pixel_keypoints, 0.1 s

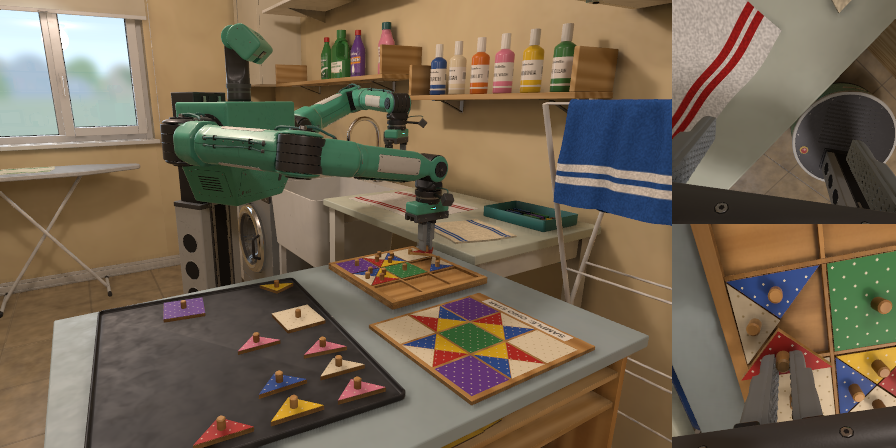R 240 57 1212, 0 97 26, -87 13 -48, 11. L 215 -216 1612, 1 96 26, -50 23 -84, 110. Base. Camera 439, -1 -96 -26

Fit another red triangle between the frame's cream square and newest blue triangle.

R590465499590530497584531501 L560358500551412500565406500 B500500500
